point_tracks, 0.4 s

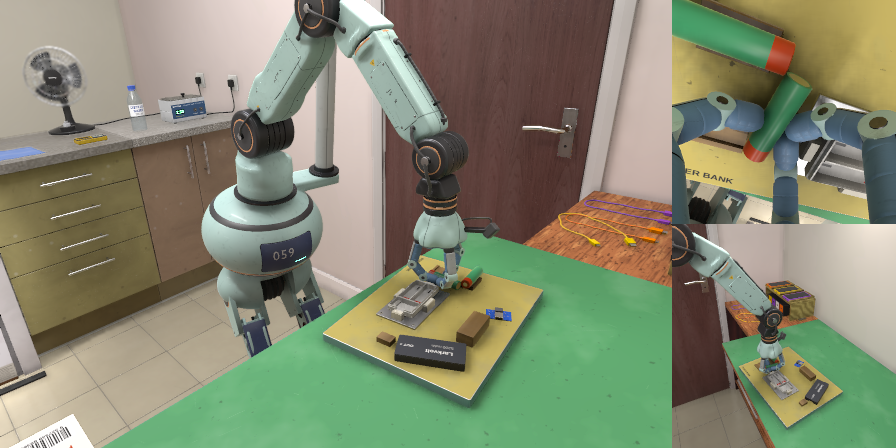R 200 114 882, 8 92 38, -74 31 -60, 12, tips 0 -23 133, 7 6 133, -7 6 133. Camera 487, -5 -92 -40
0: (438.9, 224.6, 0.837)
1: (443.5, 278.8, 0.892)
2: (433.7, 285.2, 0.873)
3: (0.000, -0.023, 0.133)
4: (0.007, 0.006, 0.133)
5: (-0.007, 0.006, 0.133)

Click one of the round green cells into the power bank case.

0: (430.8, 211.0, 0.826)
1: (438.5, 269.6, 0.869)
2: (435.2, 274.0, 0.853)
3: (0.000, -0.016, 0.129)
4: (0.000, 0.000, 0.127)
5: (-0.001, 0.000, 0.128)
